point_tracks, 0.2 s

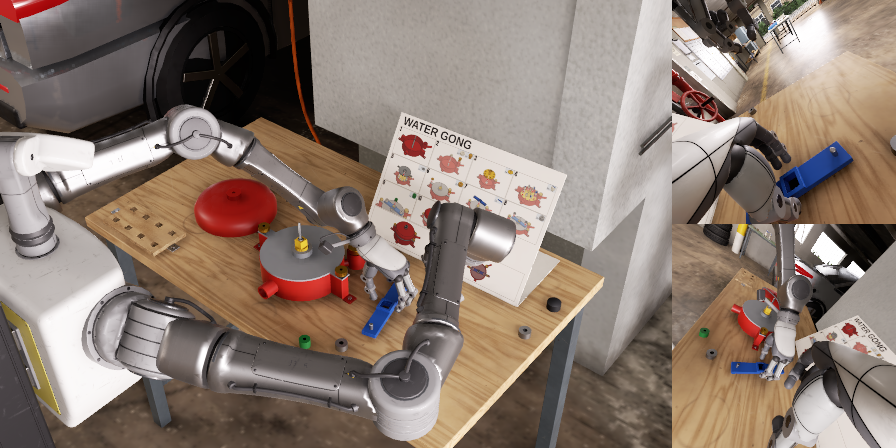R 201 125 1603, 3 78 62, -43 -55 71, 24, tips 15 23 122, 17 78 124, 7 47 80, -11 44 72. L 108 162 1794, 3 78 62, -89 -26 37, 46, tips 13 -20 134, 25 -82 135, 7 -82 136, -11 -43 71. Base. Camera 1273, -3 -78 -62
0: (443.4, 239.9, 1.528)
1: (446.3, 295.3, 1.587)
2: (434.4, 281.4, 1.619)
3: (0.015, 0.023, 0.122)
4: (0.017, 0.078, 0.124)
5: (0.007, 0.047, 0.080)
6: (-0.011, 0.044, 0.072)
10: (385.6, 255.9, 1.719)
11: (371.3, 294.2, 1.806)
12: (399.5, 303.1, 1.781)
13: (0.013, -0.020, 0.134)
14: (0.025, -0.082, 0.135)
15: (0.007, -0.082, 0.136)
16: (-0.011, -0.043, 0.071)
base: (0.000, 0.000, 0.000)

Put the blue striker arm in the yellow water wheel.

0: (443.5, 240.1, 1.528)
1: (446.3, 295.5, 1.587)
2: (434.4, 281.5, 1.619)
3: (0.014, 0.022, 0.122)
10: (385.5, 261.0, 1.726)
11: (371.2, 298.7, 1.812)
12: (399.4, 308.0, 1.787)
14: (0.026, -0.081, 0.136)
15: (0.007, -0.082, 0.135)
